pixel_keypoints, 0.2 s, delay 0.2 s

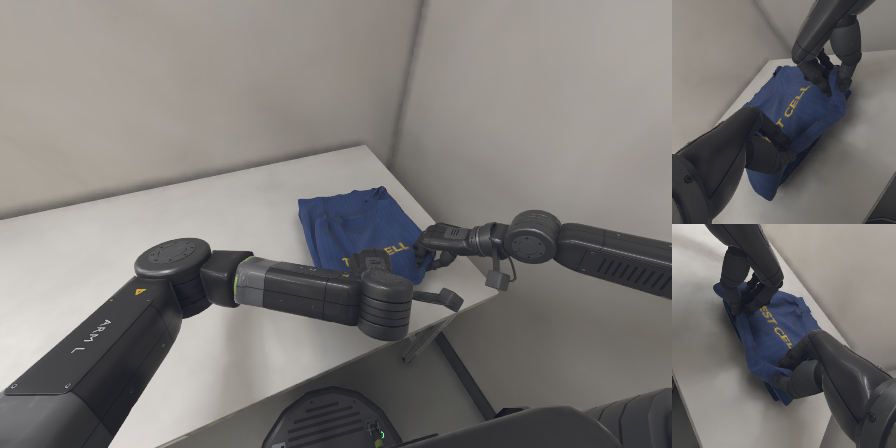R 206 92 572, -12 60 79, -81 -52 27, 3, tips 15 32 125, 22 51 126, 4 51 126, -13 48 122, -28 49 110. L 85 127 539, 0 55 83, -6 83 -55, 0, tips 17 -35 125, 21 -50 125, 6 -49 125, -13 -47 122, -28 -49 109. Base. Head -12 45. Camera 1364, 1 -67 -74

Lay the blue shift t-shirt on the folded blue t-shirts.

R609516511588561511582556507t505542480i497478489m502488493r501495497l500500500 L548556499540602490539585499t504463482i498521489m499509495r500500500l500500500 B500500500
